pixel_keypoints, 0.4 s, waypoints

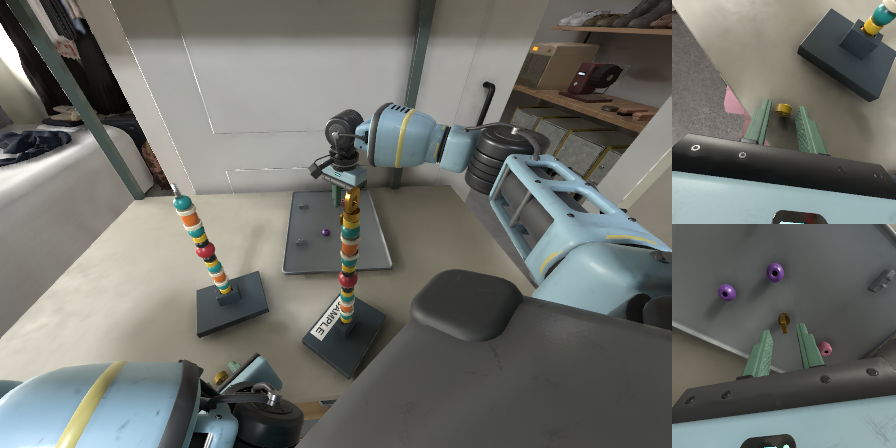R 20 -50 669, 0 76 65, -75 -43 50, 32. L -185 254 395, -55 21 81, 66 -49 57, 33. Base. Head -43 40. Camera 465, 0 -76 -65

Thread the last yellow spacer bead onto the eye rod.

R507412500 L403776498396716486376743512 B500500500 E501500
